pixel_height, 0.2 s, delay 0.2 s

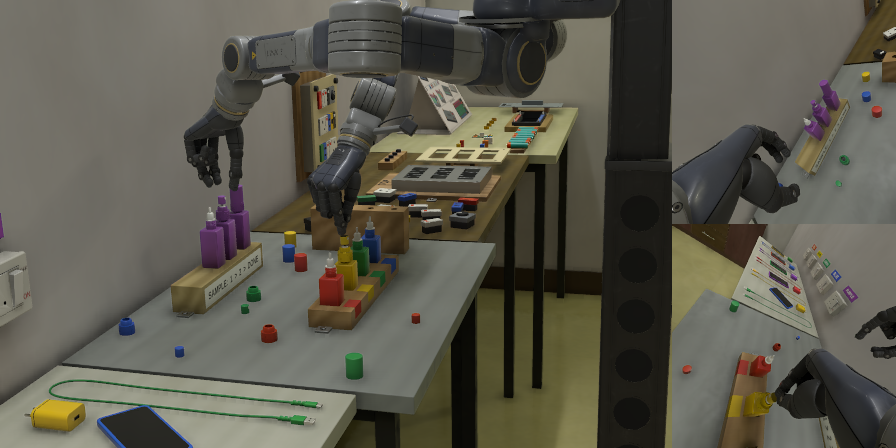R -8 435 1594, 0 100 0, -66 0 -75, 0, tips 11 43 124, 18 49 125, 6 45 63, -10 43 56, -22 42 50. L -201 334 1553, 0 100 1, 69 0 -72, 39, tips 15 -20 125, 24 -74 125, 6 -74 125, -10 -40 66, -22 -39 60. Base. Camera 576, -1 26 97, 100 4 0

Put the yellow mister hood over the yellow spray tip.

R341222148500500500501t505519493i502483492m500500500r500500501l500499501 L222179241500500500499t500500500i500500500m500501500r500500500l500500499 B500500500
